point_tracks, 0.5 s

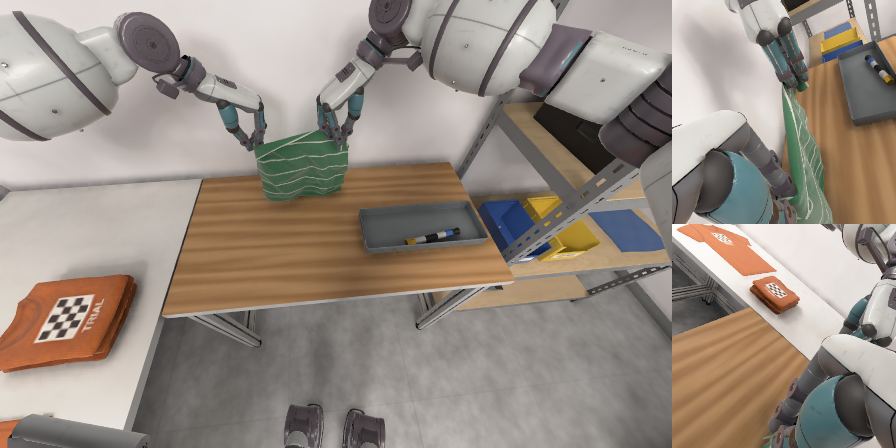R 10 -222 600, -1 56 83, -94 28 -20, 0, tips 20 49 153, 30 62 155, 6 63 156. L -214 -207 604, -1 60 80, -87 39 -31, 0, tips 20 -50 153, 31 -68 156, 5 -58 154. Camera 1432, 0 -57 -82
0: (340.0, 86.9, 0.500)
1: (342.5, 135.1, 0.602)
2: (335.1, 136.7, 0.598)
3: (0.020, 0.049, 0.153)
4: (0.030, 0.062, 0.155)
5: (0.006, 0.063, 0.156)
10: (236.4, 93.8, 0.508)
11: (247.7, 143.5, 0.601)
12: (255.3, 141.2, 0.608)
13: (0.020, -0.050, 0.153)
14: (0.031, -0.068, 0.156)
15: (0.005, -0.058, 0.154)

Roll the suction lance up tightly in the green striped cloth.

0: (341.3, 128.9, 0.524)
1: (343.4, 169.9, 0.622)
2: (336.5, 172.1, 0.617)
3: (0.023, 0.066, 0.147)
4: (0.029, 0.050, 0.150)
5: (0.007, 0.056, 0.152)
10: (242.4, 129.7, 0.534)
11: (251.8, 174.8, 0.619)
12: (258.6, 171.8, 0.628)
13: (0.024, -0.066, 0.147)
14: (0.029, -0.052, 0.150)
15: (0.006, -0.055, 0.151)
